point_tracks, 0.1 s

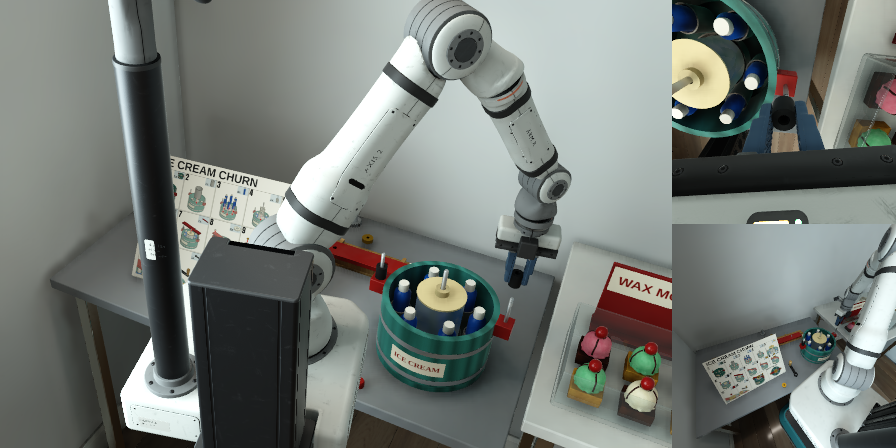R 348 101 1330, -6 80 59, 97 19 -15, 22. Base. Camera 1852, 6 -80 -59
0: (529.9, 225.3, 1.259)
1: (504.8, 273.1, 1.333)
2: (526.6, 277.3, 1.327)
base: (0.000, 0.000, 0.000)

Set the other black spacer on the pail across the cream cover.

0: (529.8, 227.4, 1.261)
1: (506.1, 275.2, 1.335)
2: (525.2, 279.0, 1.329)
